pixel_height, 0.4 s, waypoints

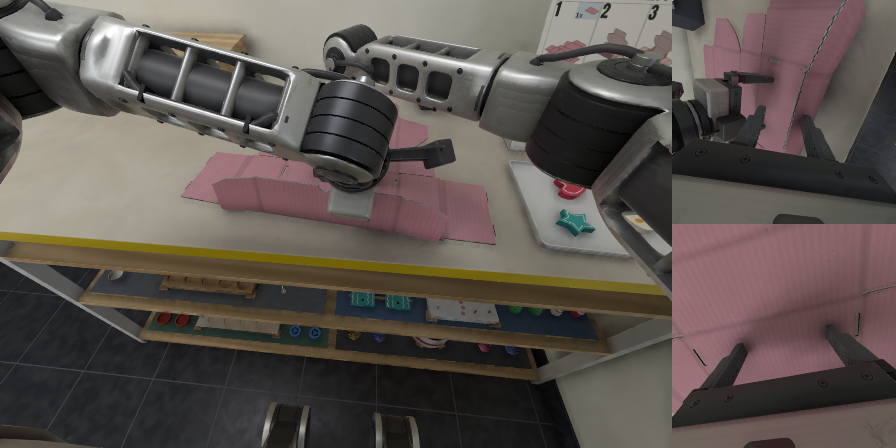R 21 346 420, 0 100 0, 98 0 -20, 110. L 37 280 312, 13 79 60, -16 61 -77, 50. Base. Head 5 50. Camera 361, 0 76 64, 100 0 0

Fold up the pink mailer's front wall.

R346177004499500500500 L357196078482500505499 B500500500 E501499
